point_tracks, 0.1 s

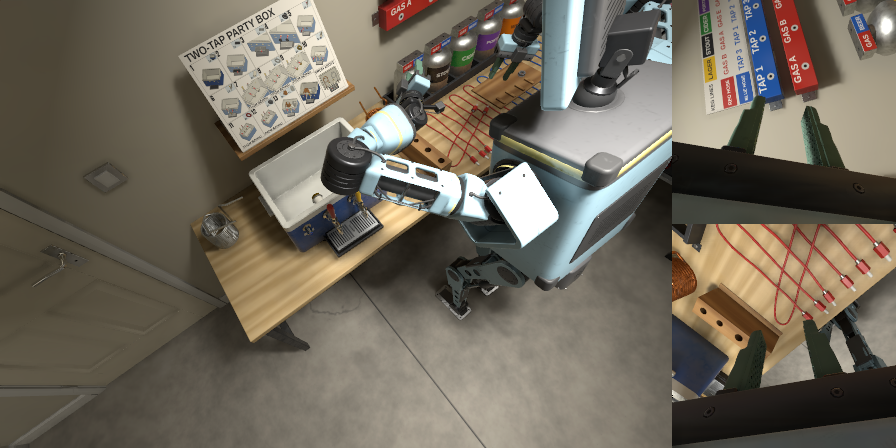R 548 -500 1042, -9 45 89, 99 8 6, 39. L 238 -468 947, 16 -88 44, -35 36 86, 38. Base. Camera 1079, -16 -46 -87
0: (520.3, 39.2, 0.936)
1: (489.7, 73.1, 1.041)
2: (506.6, 75.1, 1.044)
10: (410.8, 97.5, 0.895)
11: (407.7, 76.9, 0.972)
12: (418.4, 61.9, 0.922)
base: (0.000, 0.000, 0.000)

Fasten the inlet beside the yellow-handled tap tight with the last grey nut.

0: (520.5, 39.1, 0.936)
1: (489.8, 73.0, 1.041)
2: (506.7, 75.0, 1.045)
10: (410.8, 97.5, 0.895)
11: (407.6, 77.0, 0.972)
12: (418.3, 62.0, 0.922)
